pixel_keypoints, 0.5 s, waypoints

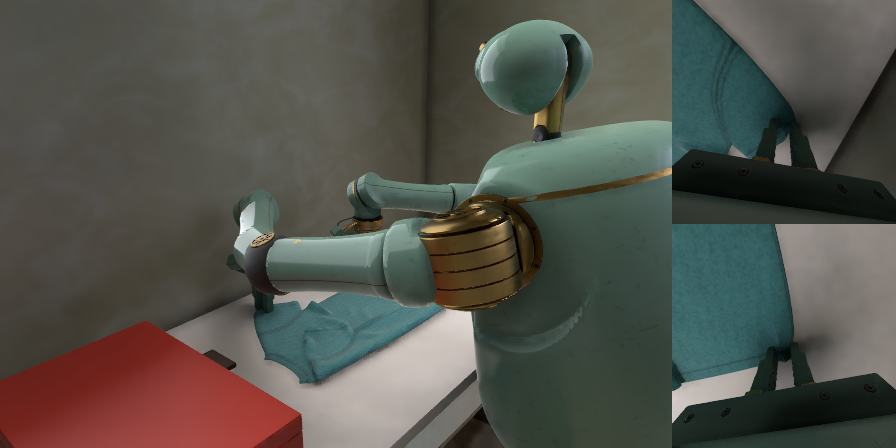R 76 128 1249, 3 95 31, -74 -19 64, 19. L -154 173 1135, 3 95 32, -77 -18 61, 18. Base. Camera 1312, -3 -95 -32

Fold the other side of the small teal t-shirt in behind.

R533511498539585500528579497 L425543499425618496435625500 B500500500
